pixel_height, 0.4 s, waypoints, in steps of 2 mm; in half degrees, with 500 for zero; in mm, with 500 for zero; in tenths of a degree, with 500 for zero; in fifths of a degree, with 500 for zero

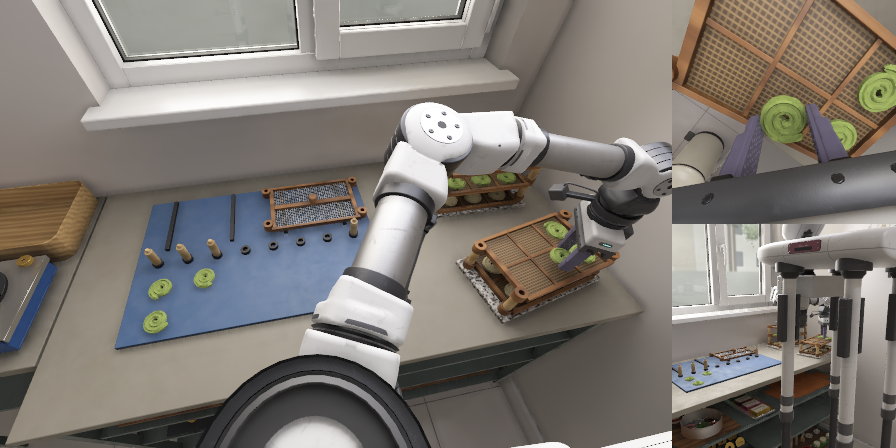R 473 515 344, 0 100 0, 40 1 92, 44. Base. Head -10 50. Camera 1401, 0 77 64, 100 0 0

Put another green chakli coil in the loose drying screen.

R566255442500500500498 B500500500
